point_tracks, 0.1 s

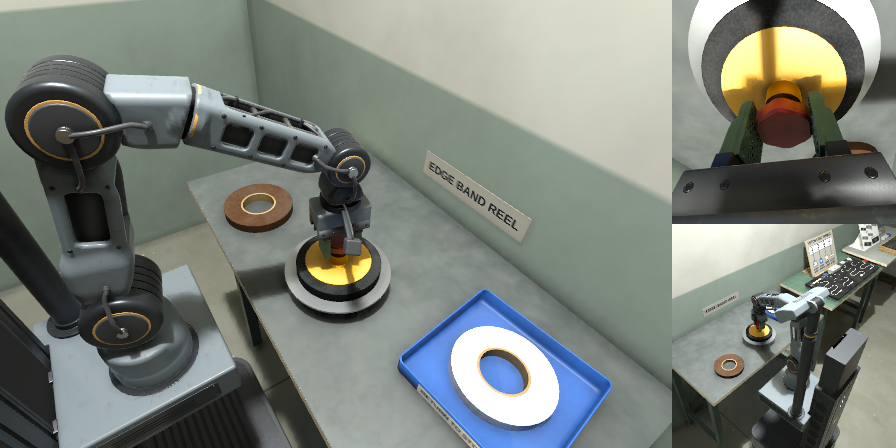R 5 38 698, -2 74 67, -93 22 -28, 45. Base. Camera 1421, 2 -74 -67
0: (339.6, 192.1, 0.618)
1: (353.8, 239.3, 0.707)
2: (321.4, 247.6, 0.689)
base: (0.000, 0.000, 0.000)

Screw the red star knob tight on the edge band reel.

0: (340.2, 191.8, 0.618)
1: (352.6, 244.8, 0.696)
2: (323.4, 241.7, 0.700)
